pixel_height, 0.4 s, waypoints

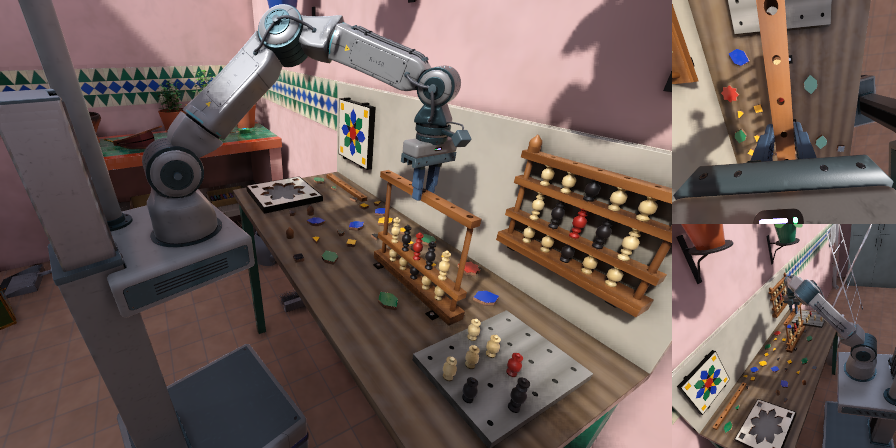R 198 303 706, 0 100 1, -89 0 -46, 25. Base. Camera 564, 0 48 88, 100 -1 0

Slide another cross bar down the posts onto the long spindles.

R425195254500500500475 B500500500
